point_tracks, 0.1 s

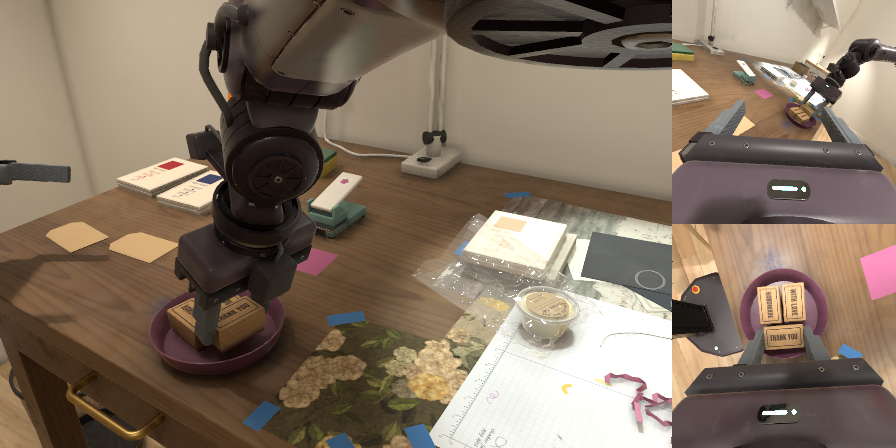R -99 88 528, -25 70 67, 71 -34 62, 53. L -350 -57 628, 100 6 -2, -3 10 -100, 110. Camera 1107, -3 -89 -45
0: (251.2, 228.4, 0.447)
1: (200.1, 331.5, 0.505)
2: (262.7, 298.3, 0.550)
10: (-71.1, 167.3, 0.631)
11: (-5.3, 173.4, 0.564)
12: (61.0, 172.9, 0.693)

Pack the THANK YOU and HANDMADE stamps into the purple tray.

0: (252.3, 239.7, 0.452)
1: (206.1, 338.1, 0.513)
2: (259.7, 308.9, 0.552)
10: (-71.2, 167.3, 0.631)
11: (-5.5, 173.4, 0.564)
12: (60.8, 172.8, 0.693)
